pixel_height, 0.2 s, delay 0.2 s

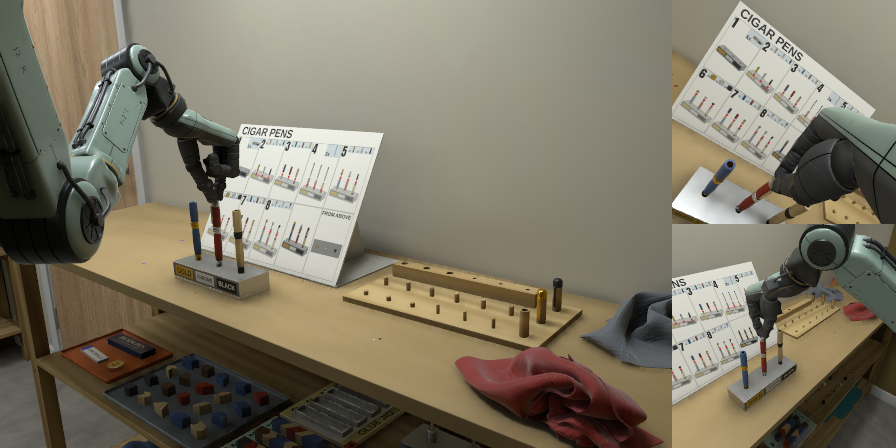R -234 235 1147, 5 100 5, 74 -7 67, 0, tips 19 53 148, 22 67 151, 8 52 82, -13 49 73. Camera 414, -1 26 97, 100 4 0

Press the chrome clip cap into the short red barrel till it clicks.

R212188185499500500501t502506498i501491497m500500500r500500500
